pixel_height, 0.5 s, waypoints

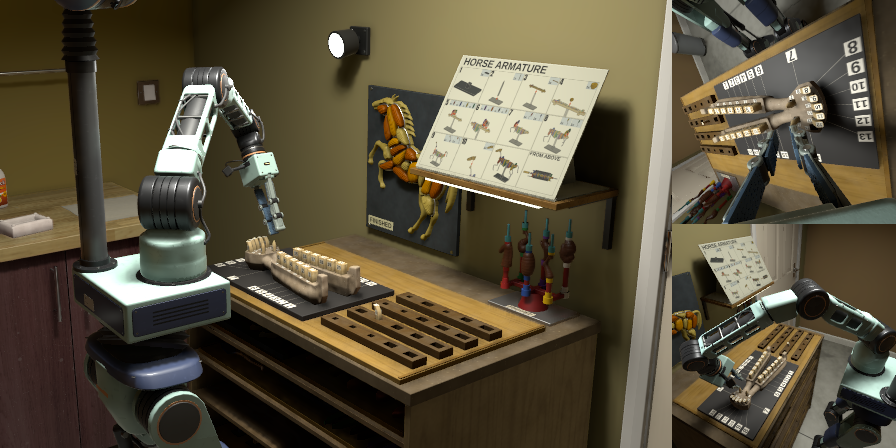R -154 627 2197, 31 87 -39, -54 49 69, 22. Base. Camera 767, 0 27 96, 100 -1 0

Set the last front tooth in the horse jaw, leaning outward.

R319242143502500501500 B500500500
